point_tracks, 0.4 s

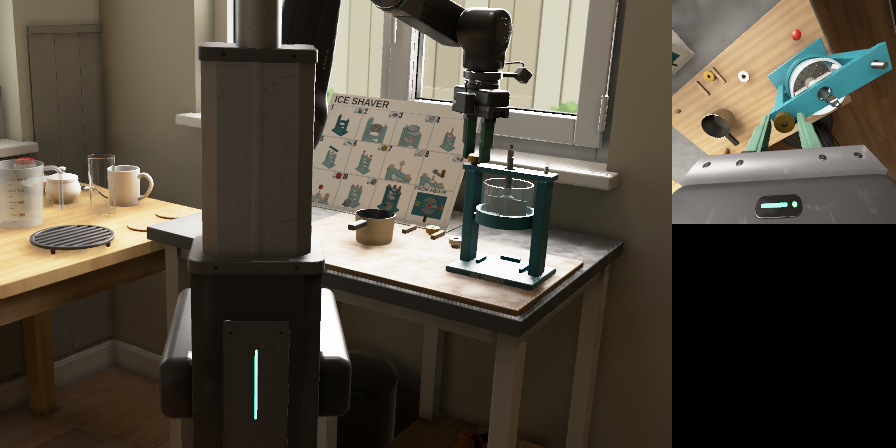R 260 -129 1515, -3 96 26, 46 25 -86, 37. Base. Camera 505, 3 -96 -27
0: (480.6, 87.6, 1.484)
1: (466.4, 150.4, 1.540)
2: (484.9, 155.7, 1.491)
base: (0.000, 0.000, 0.000)

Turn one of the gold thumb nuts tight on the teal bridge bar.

0: (480.5, 87.4, 1.484)
1: (471.7, 151.9, 1.523)
2: (479.1, 153.7, 1.507)
